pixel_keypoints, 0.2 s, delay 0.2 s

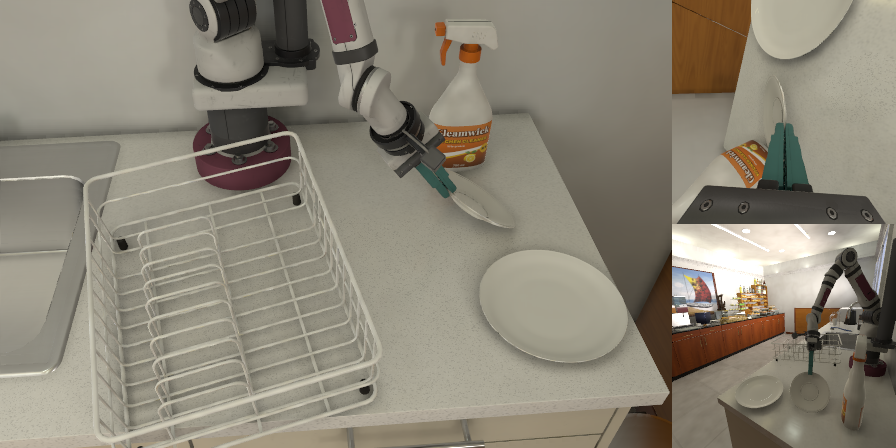R 165 -55 971, 53 46 71, -75 65 14, 1. Camera 1634, -1 -72 -69

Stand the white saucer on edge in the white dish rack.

R543345414587425415579438410
